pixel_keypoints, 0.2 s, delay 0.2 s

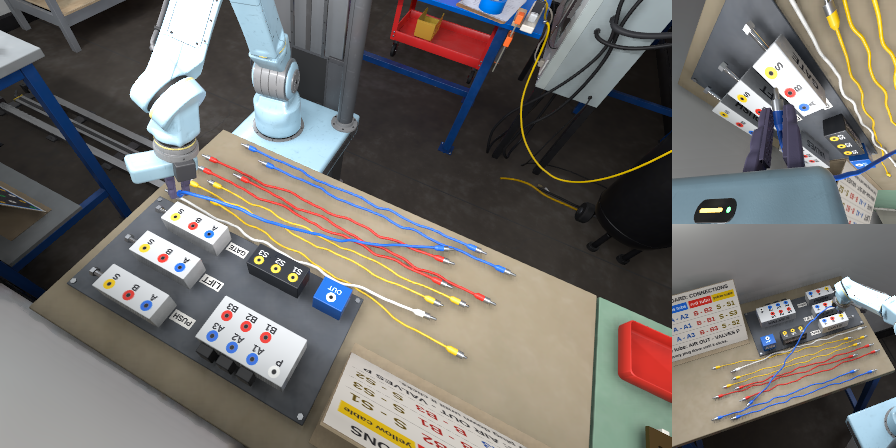R -289 -66 649, -23 64 73, 80 -30 52, 12. Camera 665, 9 -56 -82

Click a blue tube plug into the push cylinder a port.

R305393448315489433331485425
